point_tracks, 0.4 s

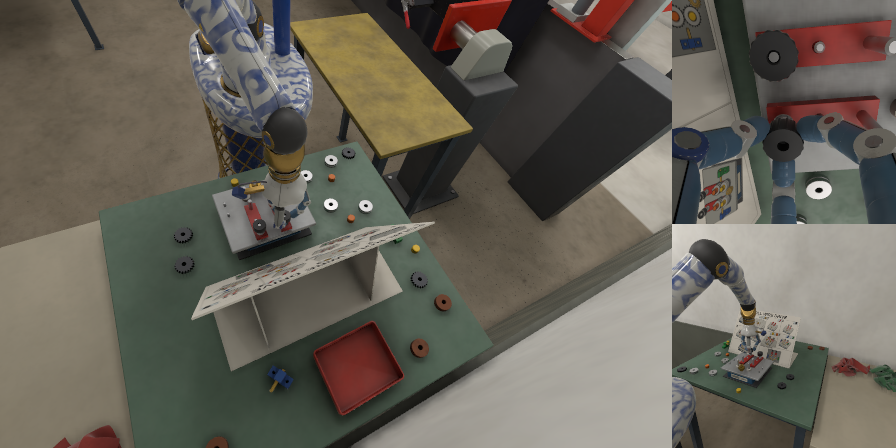R -119 -20 731, -14 52 84, 16 -83 54, 24, tips 0 -20 146, 17 9 146, -17 10 146. Base. Camera 725, 12 -51 -85
0: (283.6, 181.2, 0.630)
1: (281.2, 222.0, 0.719)
2: (285.9, 206.6, 0.743)
3: (0.000, -0.020, 0.146)
4: (0.017, 0.009, 0.146)
5: (-0.017, 0.010, 0.146)
base: (0.000, 0.000, 0.000)

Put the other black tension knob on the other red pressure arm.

0: (283.8, 181.1, 0.631)
1: (279.2, 217.6, 0.725)
2: (288.8, 210.8, 0.738)
3: (0.000, -0.009, 0.141)
4: (0.002, 0.001, 0.138)
5: (-0.003, 0.000, 0.138)
